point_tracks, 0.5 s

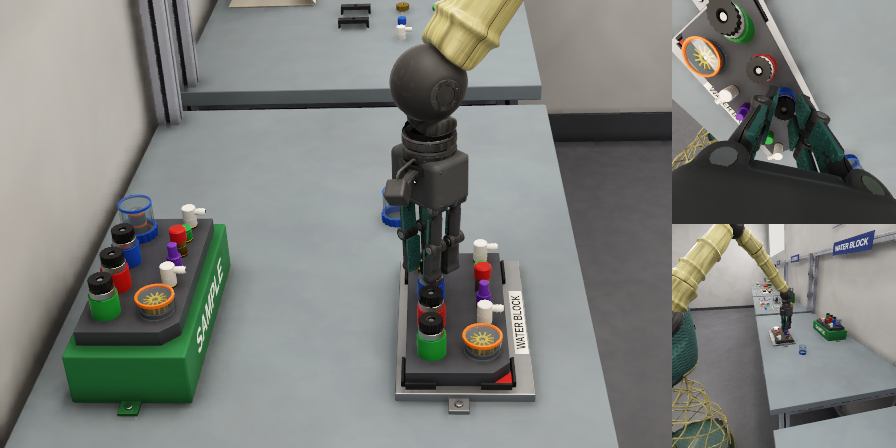R 116 40 1324, 6 86 51, -62 -37 69, 23. Camera 1684, -5 -85 -52
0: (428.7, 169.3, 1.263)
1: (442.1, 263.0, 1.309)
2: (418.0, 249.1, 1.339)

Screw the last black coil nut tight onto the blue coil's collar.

0: (427.7, 169.9, 1.265)
1: (451.4, 260.9, 1.314)
2: (407.5, 251.0, 1.339)
